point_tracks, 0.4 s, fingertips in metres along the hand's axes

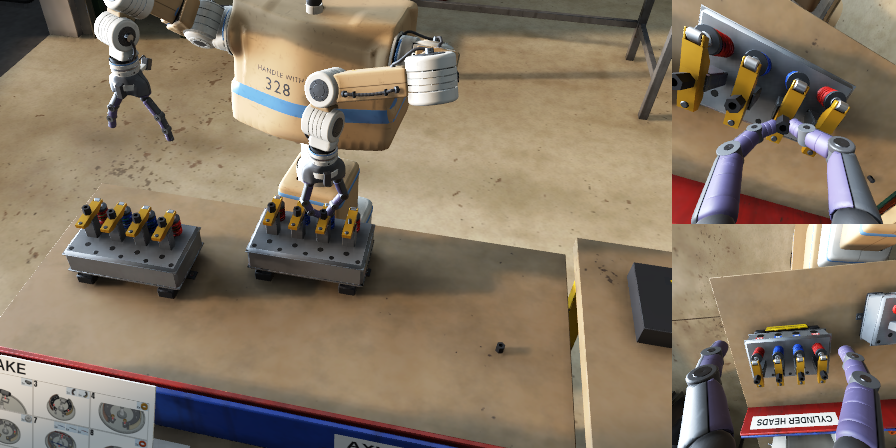R -439 -214 1461, -1 73 68, 94 23 -24, 126, tips 0 -74 146, 0 74 147. L -27 -28 1435, 0 73 68, 97 -17 19, 8, tips 0 12 145, 0 -13 146. Base. Camera 1142, 1 -73 -68
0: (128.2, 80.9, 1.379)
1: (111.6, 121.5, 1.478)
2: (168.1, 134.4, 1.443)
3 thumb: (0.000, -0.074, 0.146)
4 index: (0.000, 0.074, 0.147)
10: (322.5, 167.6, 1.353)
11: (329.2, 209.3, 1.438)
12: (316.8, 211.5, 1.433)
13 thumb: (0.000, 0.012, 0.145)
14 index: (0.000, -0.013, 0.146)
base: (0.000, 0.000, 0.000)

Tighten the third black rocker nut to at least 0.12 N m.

10: (322.6, 167.3, 1.353)
11: (327.5, 211.0, 1.433)
12: (318.7, 209.7, 1.436)
13 thumb: (0.000, -0.027, 0.114)
14 index: (0.000, 0.040, 0.095)
